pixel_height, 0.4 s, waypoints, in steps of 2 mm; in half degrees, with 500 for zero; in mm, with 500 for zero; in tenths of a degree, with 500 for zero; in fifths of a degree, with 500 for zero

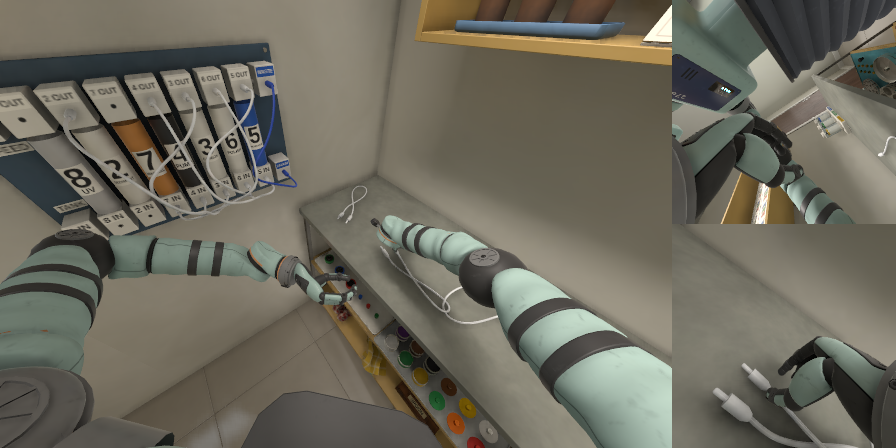R 223 610 514, -8 98 17, 90 0 43, 12, tips 13 22 104, 13 57 105, 5 37 62. L 25 427 259, 95 16 26, -29 21 94, 25, tips 13 -21 104, 18 -59 105, 3 -58 105. Base. Head 10 42. Camera 1498, 0 69 72, 100 0 0

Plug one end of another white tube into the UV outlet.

R397252430516504508499t500500500i500500500m500500500 L348284535500500500501t500500500i500501500m500500500 B500500500
